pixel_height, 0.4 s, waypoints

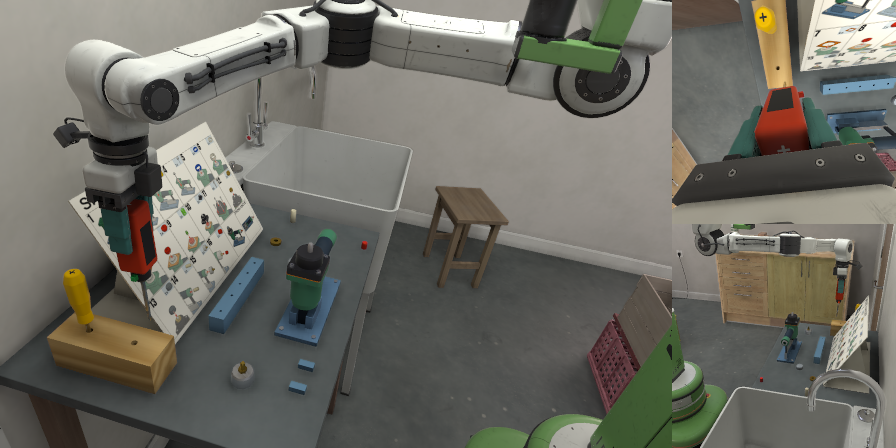R -257 372 524, -2 100 0, 16 1 99, 46. Base. Camera 657, 6 52 85, 99 -11 0

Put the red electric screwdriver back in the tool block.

R115255252501501501484 B500500500
